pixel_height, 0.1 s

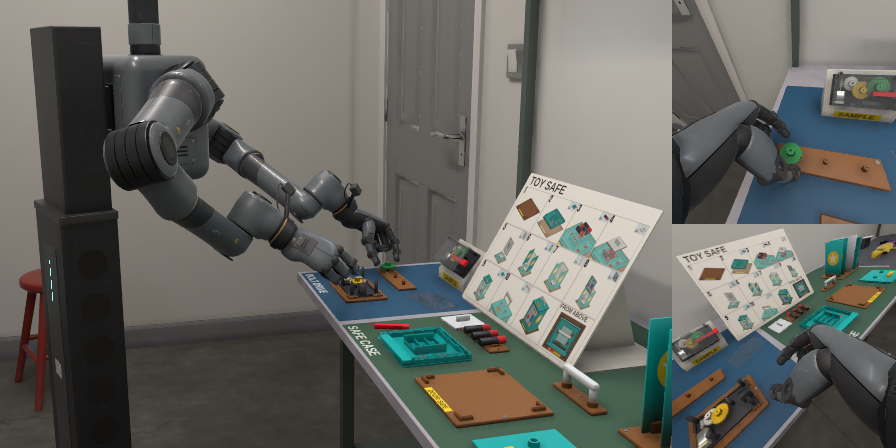R 12 422 1490, 44 68 59, 74 10 -67, 18, tips 17 23 124, 26 70 125, 6 44 75, -13 40 66. L 116 472 1772, 31 87 -39, -70 -7 -71, 28, tips 17 -15 124, 26 -76 125, 6 -44 75, -13 -40 66. Base. Camera 508, 0 21 98, 100 0 0

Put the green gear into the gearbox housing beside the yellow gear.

R341269087500500500501t500500500i500499500m500500500r500500500 L384261027500500500499t500500500i500500500m500500500r500500501 B500500500
